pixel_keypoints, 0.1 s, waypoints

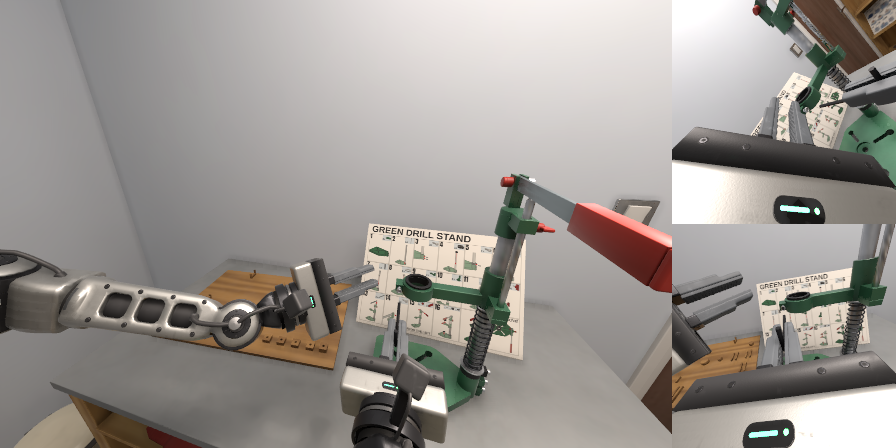R 94 164 347, 31 -34 89, 95 3 -31, 4. L 55 91 386, 91 -24 33, 27 96 -4, 15. Base. Head 22 20. Camera 510, 0 -94 -34

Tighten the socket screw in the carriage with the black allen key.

R551783499552654496566659503 L471583505540569498535539504 B500500500 E499500
